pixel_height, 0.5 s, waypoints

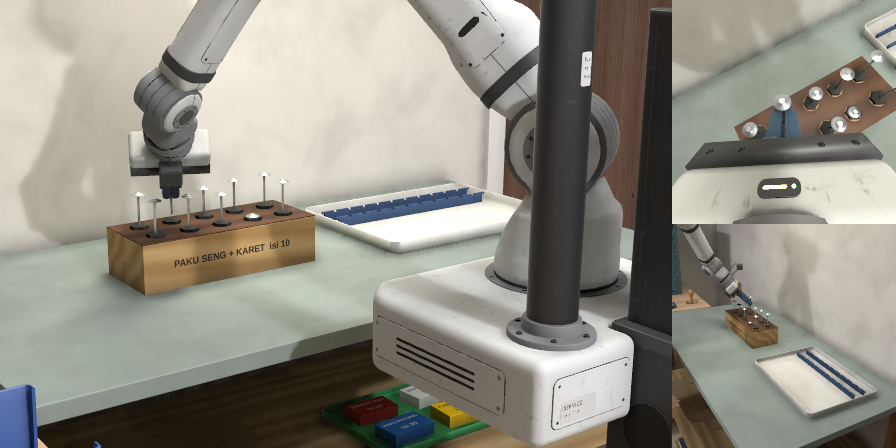R -244 380 1613, -11 71 70, 99 -1 16, 2. Base. Camera 506, 0 26 97, 100 0 0

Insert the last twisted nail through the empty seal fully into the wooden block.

R170198111500500501498 B500500500
